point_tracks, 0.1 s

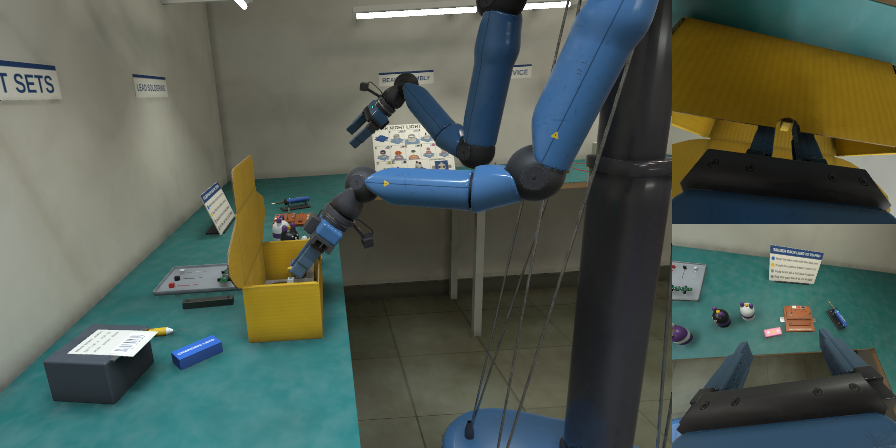R 55 -281 1457, -70 61 36, -7 -57 82, 94. L -79 92 972, -60 77 20, 3 28 -96, 26. Base. Camera 449, -6 -96 -28
0: (379.9, 108.8, 1.414)
1: (354.0, 142.7, 1.411)
2: (350.4, 128.0, 1.504)
10: (331.7, 222.9, 0.948)
11: (297.3, 270.5, 0.950)
12: (298.3, 262.5, 0.994)
base: (0.000, 0.000, 0.000)

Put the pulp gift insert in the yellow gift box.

0: (379.7, 108.7, 1.414)
1: (353.7, 142.7, 1.411)
2: (350.2, 128.0, 1.504)
10: (331.6, 223.8, 0.948)
11: (297.4, 271.5, 0.950)
12: (298.4, 263.4, 0.995)
